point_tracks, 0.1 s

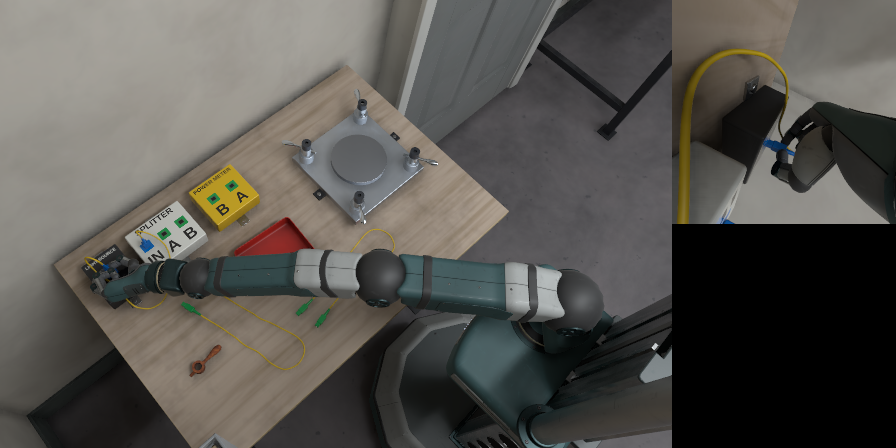R -484 88 1181, -69 -47 55, -70 61 -36, 1, tips 16 35 106, 18 57 108, 7 45 63. Base. Camera 1199, 6 -42 -91
0: (131.4, 296.0, 1.115)
1: (107.5, 261.9, 1.185)
2: (98.8, 268.4, 1.177)
3: (0.016, 0.035, 0.106)
4: (0.018, 0.057, 0.108)
5: (0.007, 0.045, 0.063)
base: (0.000, 0.000, 0.000)

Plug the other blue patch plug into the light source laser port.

0: (130.5, 296.5, 1.117)
1: (106.5, 262.5, 1.187)
2: (98.3, 268.6, 1.179)
3: (0.021, 0.052, 0.096)
4: (0.022, 0.041, 0.097)
